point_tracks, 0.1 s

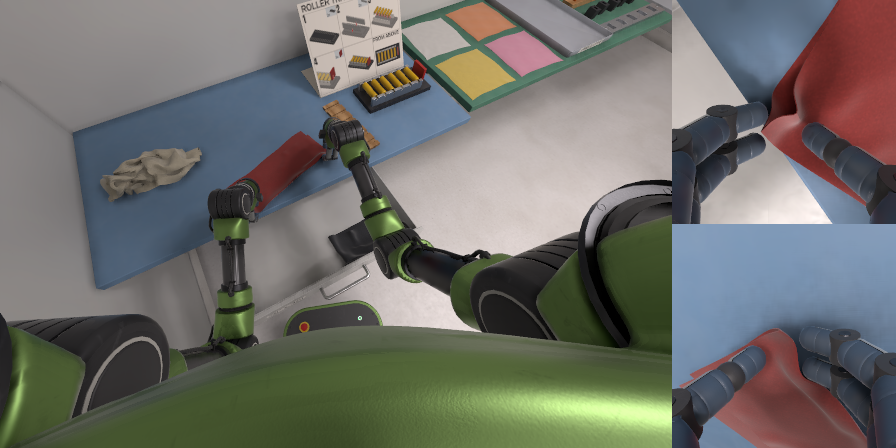R -35 -267 908, -23 19 96, 21 97 -14, 23, tips 0 -21 146, 12 19 146, -12 19 147. L -265 -48 811, -14 28 95, 14 -94 30, 23, tips 0 21 145, 12 -19 146, -12 -19 146. Base. Head -9 66. Camera 1544, 0 -41 -91
0: (332.6, 131.7, 0.793)
1: (324.2, 144.1, 0.911)
2: (326.7, 154.9, 0.905)
3: (0.000, -0.021, 0.146)
4: (0.012, 0.019, 0.146)
5: (-0.012, 0.019, 0.147)
10: (245.8, 193.6, 0.697)
11: (254.8, 202.2, 0.817)
12: (251.7, 214.4, 0.804)
13: (0.000, 0.021, 0.145)
14: (0.012, -0.019, 0.146)
15: (-0.012, -0.019, 0.146)
base: (0.000, 0.000, 0.000)
head: (-0.149, 1.149)

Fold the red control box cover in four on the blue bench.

0: (332.8, 132.6, 0.793)
1: (324.2, 144.0, 0.911)
2: (327.1, 156.7, 0.904)
3: (0.000, -0.023, 0.145)
4: (0.012, 0.025, 0.146)
5: (-0.012, 0.022, 0.146)
10: (245.4, 194.4, 0.694)
11: (254.7, 201.9, 0.816)
12: (251.1, 216.1, 0.801)
13: (0.000, 0.023, 0.145)
14: (0.012, -0.023, 0.146)
15: (-0.012, -0.023, 0.146)
